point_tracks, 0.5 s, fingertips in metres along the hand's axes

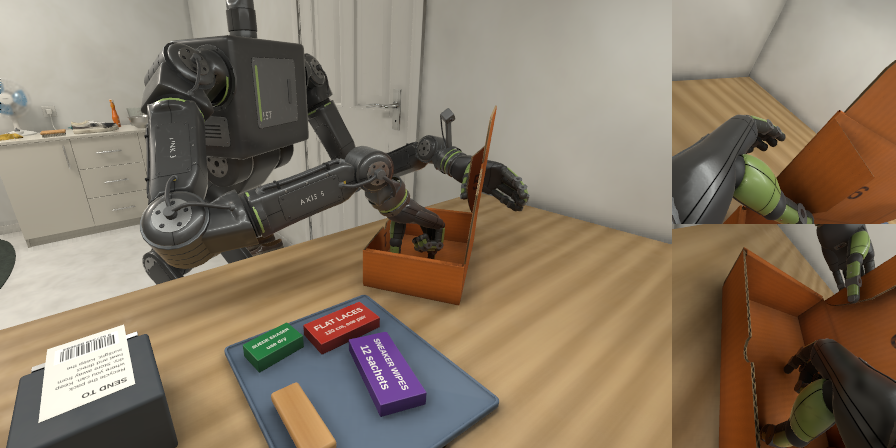R 152 72 697, 10 96 28, 86 -22 46, 48, tips 13 2 124, 14 86 125, 6 44 73, -10 41 65, -21 40 58. L 311 -56 714, -15 67 -73, -99 -4 16, 92, tips 16 9 124, 21 -98 125, 4 -98 125, -13 -99 121, -27 -99 105. Base. Camera 349, -3 -93 -38
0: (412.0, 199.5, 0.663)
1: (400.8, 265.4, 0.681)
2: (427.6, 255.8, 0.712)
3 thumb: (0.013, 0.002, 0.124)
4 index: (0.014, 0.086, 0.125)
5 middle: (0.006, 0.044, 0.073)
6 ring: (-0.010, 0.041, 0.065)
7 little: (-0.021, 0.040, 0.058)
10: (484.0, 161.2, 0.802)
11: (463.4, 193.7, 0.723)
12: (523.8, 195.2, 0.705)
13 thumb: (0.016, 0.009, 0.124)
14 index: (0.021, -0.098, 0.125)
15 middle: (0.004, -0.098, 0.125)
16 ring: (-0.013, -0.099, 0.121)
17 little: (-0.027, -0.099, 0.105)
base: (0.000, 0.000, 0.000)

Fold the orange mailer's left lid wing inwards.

0: (409.7, 210.3, 0.668)
1: (401.5, 274.1, 0.690)
2: (422.2, 266.3, 0.715)
3 thumb: (0.015, 0.007, 0.125)
4 index: (0.015, 0.087, 0.126)
5 middle: (0.006, 0.044, 0.072)
7 little: (-0.021, 0.039, 0.058)
10: (484.2, 159.4, 0.821)
11: (454.7, 189.2, 0.757)
12: (510.2, 193.6, 0.722)
13 thumb: (0.016, 0.002, 0.125)
15 middle: (0.004, -0.098, 0.126)
